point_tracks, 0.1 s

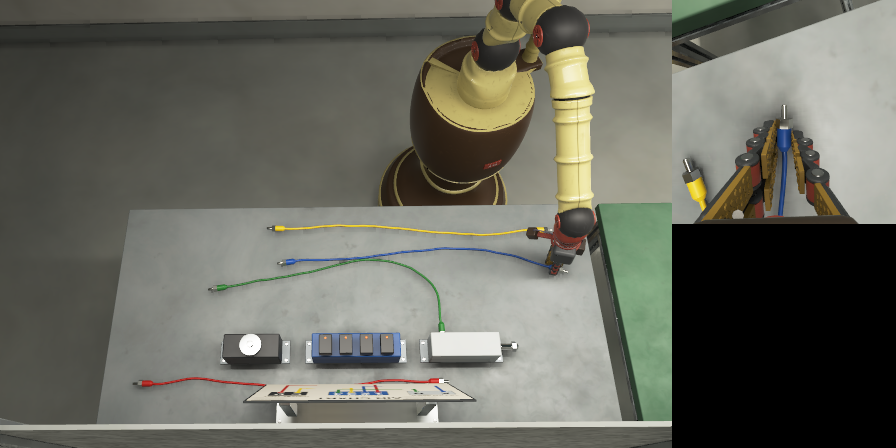R 588 113 1610, 15 44 88, -27 88 -39, 15. Base. Camera 1546, -2 -42 -91
0: (561.4, 246.9, 1.504)
1: (554.1, 259.1, 1.617)
2: (552.4, 271.0, 1.603)
base: (0.000, 0.000, 0.000)

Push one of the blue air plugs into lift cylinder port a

0: (561.9, 246.3, 1.499)
1: (554.0, 261.2, 1.609)
2: (553.0, 268.0, 1.601)
